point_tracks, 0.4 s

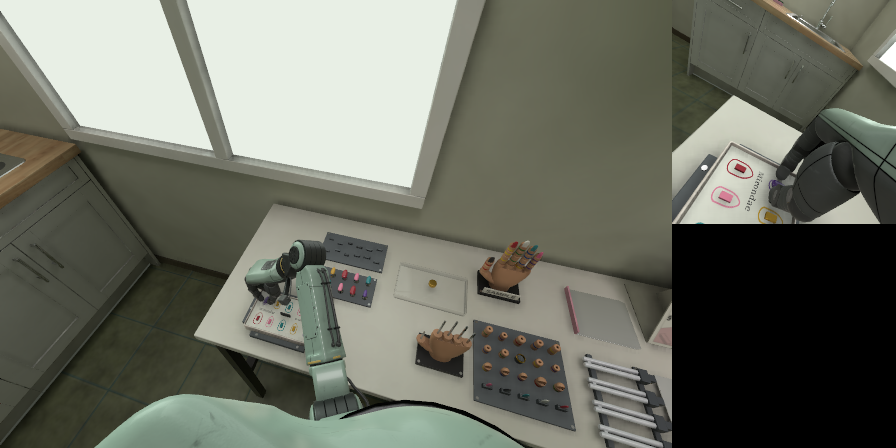R -203 214 880, -7 72 69, -93 -30 22, 1, tips 19 42 149, 22 72 150, 8 53 85, -13 49 75. Base. Head 41 49. Camera 847, 0 -66 -75
0: (260.6, 271.8, 0.797)
1: (267.9, 298.5, 0.878)
2: (261.5, 295.9, 0.882)
3: (0.019, 0.042, 0.149)
4: (0.022, 0.072, 0.150)
5: (0.008, 0.053, 0.085)
6: (-0.013, 0.049, 0.075)
base: (0.000, 0.000, 0.000)
head: (0.719, 0.848)

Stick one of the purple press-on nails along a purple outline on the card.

0: (260.6, 271.8, 0.797)
1: (268.5, 298.7, 0.877)
2: (260.9, 295.7, 0.883)
3: (0.019, 0.040, 0.149)
4: (0.021, 0.074, 0.150)
5: (0.008, 0.053, 0.088)
6: (-0.013, 0.048, 0.079)
head: (0.717, 0.849)
